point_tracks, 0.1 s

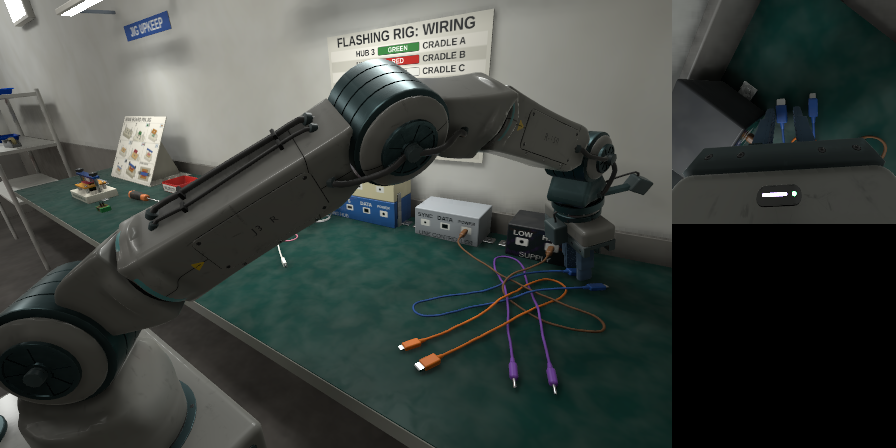R 431 77 629, 34 80 50, 4 51 -86, 26. Base. Camera 382, -9 -91 -40
0: (576.0, 211.2, 0.570)
1: (568.6, 258.2, 0.649)
2: (584.7, 274.1, 0.610)
base: (0.000, 0.000, 0.000)

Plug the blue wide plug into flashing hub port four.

0: (574.6, 213.1, 0.574)
1: (568.1, 261.2, 0.650)
2: (584.4, 276.6, 0.610)
